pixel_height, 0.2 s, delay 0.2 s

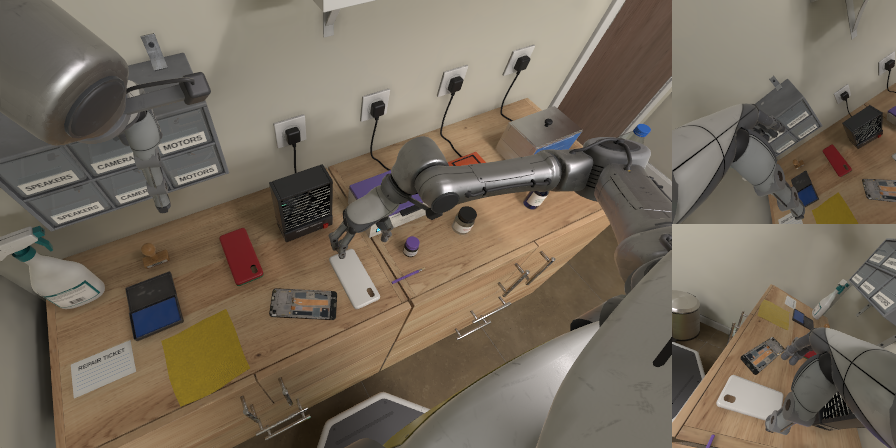R 74 722 420, 2 100 -6, -96 1 -27, 87, tips 10 -1 134, 26 103 135, 6 103 135, -11 43 71. L -217 358 322, 0 100 0, 43 0 -90, 104, tips 9 10 133, 25 -112 135, 6 -113 135, -11 -113 131. Camera 882, 2 84 55, 100 -2 0

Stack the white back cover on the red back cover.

R360268084500482500501t500500500i500500500m500500500r500500500 L156163524500500500500
